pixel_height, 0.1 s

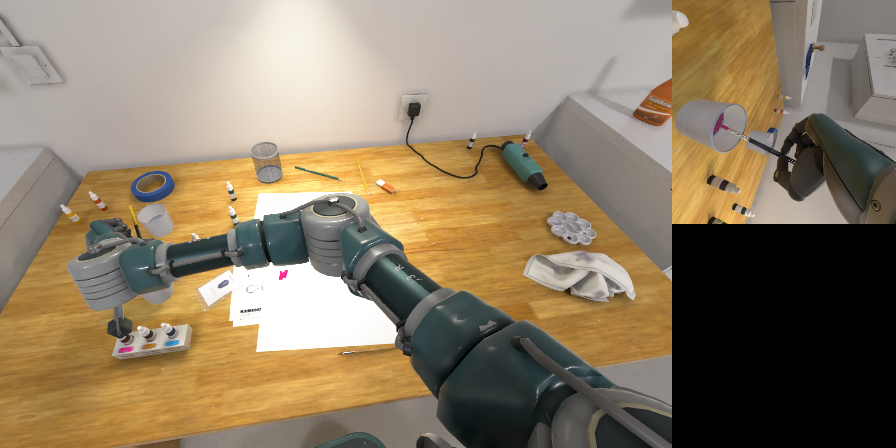R -399 481 362, 9 59 80, -99 1 11, 0, tips 18 36 106, 19 53 108, 7 44 64, -11 42 58, -22 41 52. Base. Head -17 50. Camera 613, 0 77 64, 100 0 0

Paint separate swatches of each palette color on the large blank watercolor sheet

R136222167500500500501t500504498i501497498m500500500r500500500l500500500 B500500500
